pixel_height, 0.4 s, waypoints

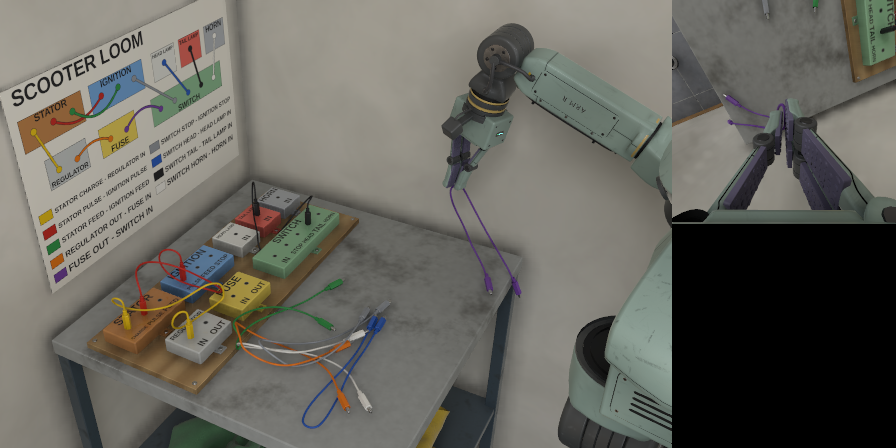R 202 687 1166, -20 97 12, -64 -22 74, 2. Base. Camera 892, -1 56 83, 100 1 0

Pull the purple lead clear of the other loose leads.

R392214095489501482498 B500500500
